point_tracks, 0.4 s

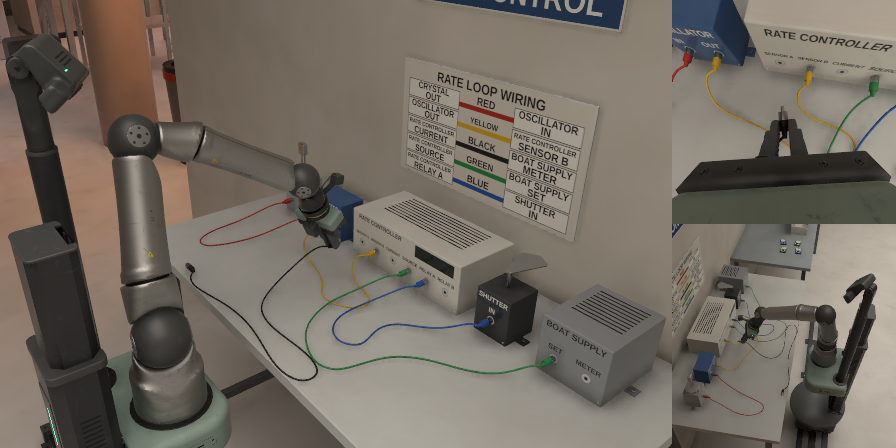R -10 44 1549, 28 62 73, 79 29 -55, 12. Base. Camera 846, 0 -89 -46
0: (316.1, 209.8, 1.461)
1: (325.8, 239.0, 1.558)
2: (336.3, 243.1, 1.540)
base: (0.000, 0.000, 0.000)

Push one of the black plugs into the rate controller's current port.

0: (344.8, 227.3, 1.454)
1: (359.8, 257.8, 1.541)
2: (365.1, 261.3, 1.527)
